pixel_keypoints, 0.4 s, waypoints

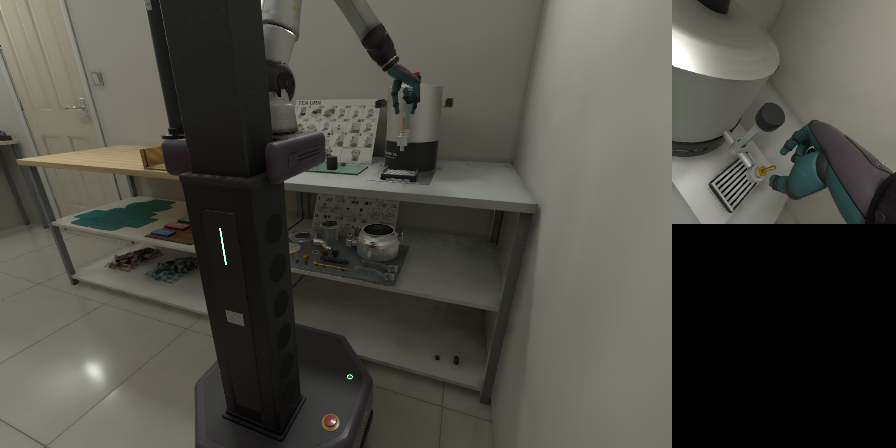R 224 -373 1019, 0 94 35, 100 1 -2, 19, tips 15 24 126, 15 72 127, 6 44 83, -10 40 66, -21 39 60. Base. Camera 1044, -2 -93 -37

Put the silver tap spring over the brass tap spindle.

R570267500549328501585328499t500464498i508534497m500559543r500500499l500500500 B500500500
